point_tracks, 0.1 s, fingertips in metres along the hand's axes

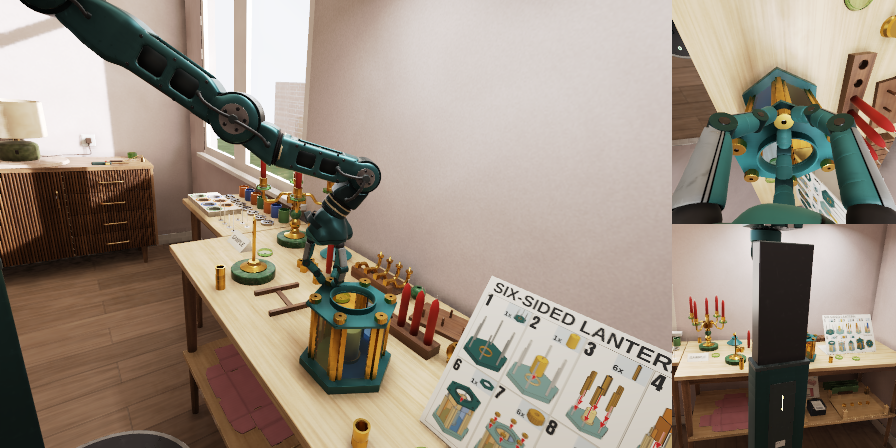R -12 120 784, 1 95 32, 100 -3 4, 19, tips 0 -18 152, 15 9 152, -15 9 152. Base. Camera 544, 9 -94 -33
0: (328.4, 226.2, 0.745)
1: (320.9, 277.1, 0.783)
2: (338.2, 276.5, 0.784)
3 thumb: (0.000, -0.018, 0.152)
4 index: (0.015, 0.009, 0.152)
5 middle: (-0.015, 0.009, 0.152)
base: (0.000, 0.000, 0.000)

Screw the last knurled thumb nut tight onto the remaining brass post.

0: (330.3, 225.0, 0.747)
1: (325.1, 275.0, 0.788)
2: (334.6, 277.1, 0.778)
3 thumb: (0.000, -0.007, 0.146)
4 index: (-0.001, -0.001, 0.142)
5 middle: (0.000, 0.001, 0.143)
